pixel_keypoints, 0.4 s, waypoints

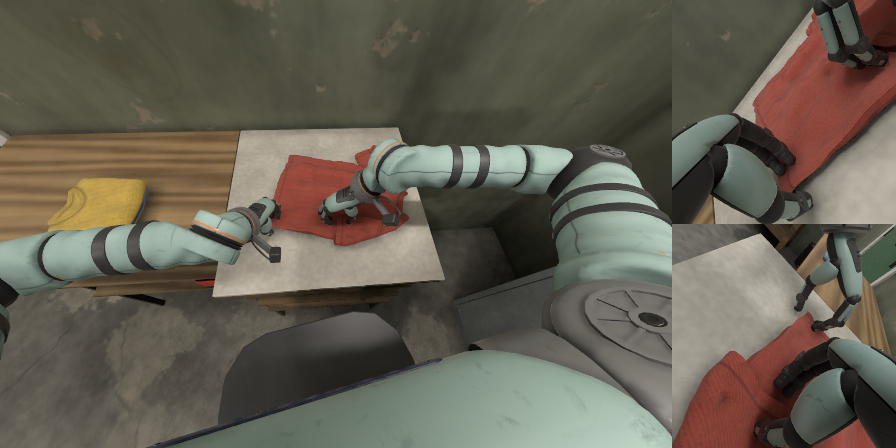R 7 -8 534, 3 47 88, -100 -4 5, 32, tips 12 17 104, 17 61 105, 4 62 105. L -148 -1 528, -1 37 93, -17 91 -37, 27, tips 13 -20 104, 18 -60 105, 3 -59 105. Base. Head -14 52. Camera 485, 4 -47 -88

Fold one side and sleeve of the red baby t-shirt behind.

R502448501512493501493493501t500505500i500496500m500495500 L421462506435510507439487502t500494500i500505500m500505500 B500500500 E500500
